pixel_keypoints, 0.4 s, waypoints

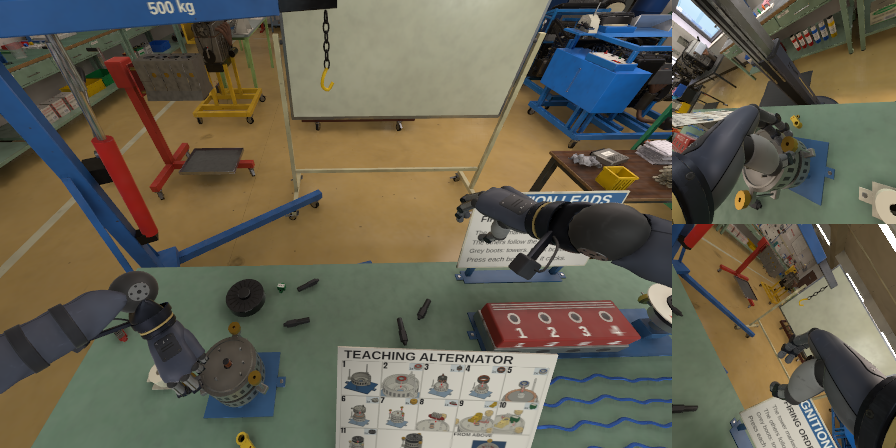R 285 5 551, 5 35 93, -54 -78 32, 39, tips 15 20 124, 24 74 126, 6 74 126, -10 40 66, -21 39 60. L -308 321 559, 0 69 72, -64 -55 53, 16, tips 15 -31 124, 25 -65 126, 5 -60 124, -10 -43 56, -22 -41 51. Base. Camera 1603, 0 -70 -72

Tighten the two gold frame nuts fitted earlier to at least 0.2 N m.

R666466499645518502627487497t500501500i500500500m500501500r500500500l500500500 L327699499352721490355733506t502477492i497515496m501507496r500500500l501501501 B500500499
